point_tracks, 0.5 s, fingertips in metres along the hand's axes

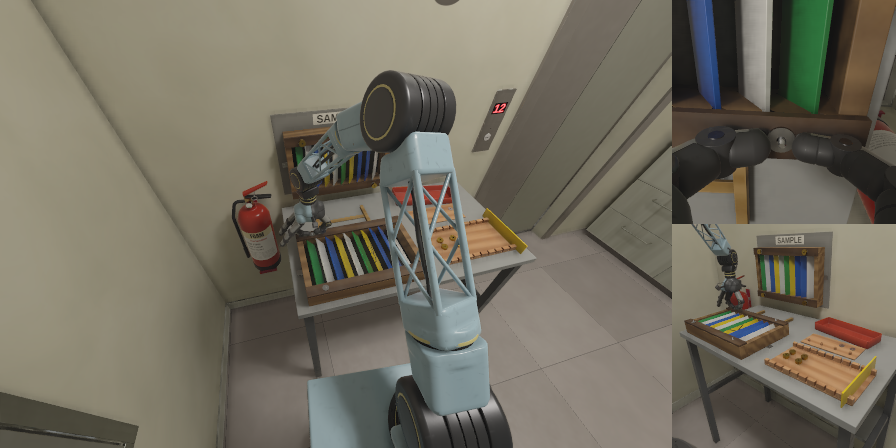R -99 41 1005, 0 71 70, -97 17 -18, 15, tips 0 -22 157, 30 119 161, 0 16 160, -30 119 161. Base. Camera 796, 0 -71 -70
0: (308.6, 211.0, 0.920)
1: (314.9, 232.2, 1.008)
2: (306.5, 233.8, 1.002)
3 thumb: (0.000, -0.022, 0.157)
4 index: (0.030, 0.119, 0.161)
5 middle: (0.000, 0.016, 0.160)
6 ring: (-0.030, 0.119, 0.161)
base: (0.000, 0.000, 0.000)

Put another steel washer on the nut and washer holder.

0: (308.0, 205.9, 0.903)
1: (312.6, 228.2, 0.989)
2: (307.7, 229.1, 0.985)
3 thumb: (0.000, -0.018, 0.157)
4 index: (0.030, 0.105, 0.171)
5 middle: (0.000, 0.011, 0.158)
6 ring: (-0.030, 0.104, 0.171)
